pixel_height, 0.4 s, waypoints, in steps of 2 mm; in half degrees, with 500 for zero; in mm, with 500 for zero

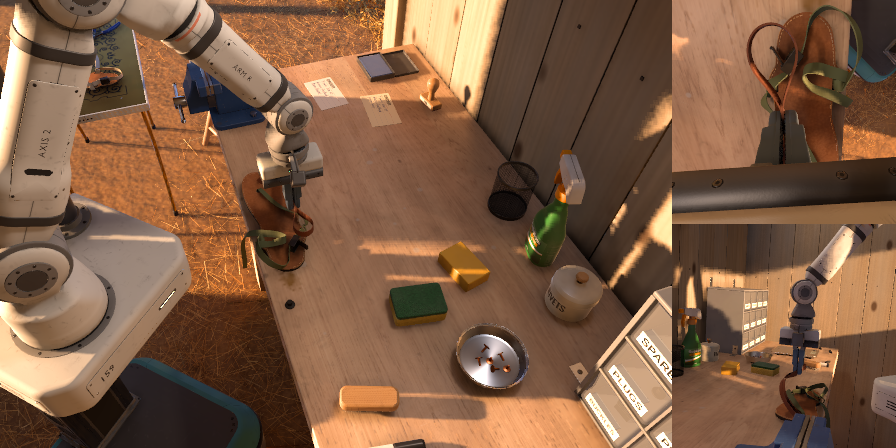R -80 773 719, -1 100 0, -95 -1 -32, 3. Camera 1748, 0 76 65, 100 0 0

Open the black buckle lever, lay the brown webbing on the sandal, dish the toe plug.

R284233467500500500498
